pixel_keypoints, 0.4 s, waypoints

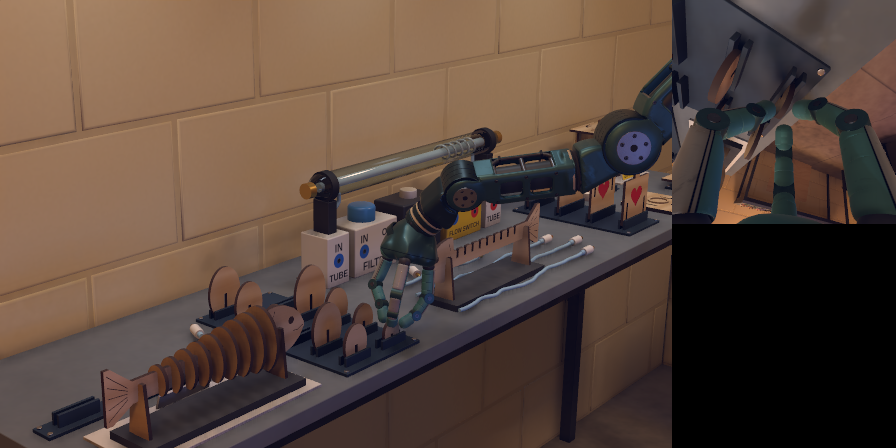R 95 151 1781, -23 97 2, 75 19 -63, 20, tips 0 -18 152, 16 9 152, -16 9 153. Base. Camera 711, 0 -96 -29

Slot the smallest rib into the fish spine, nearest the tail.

R573539502550642499562648504t500505500i493496500m508495500 B500500500
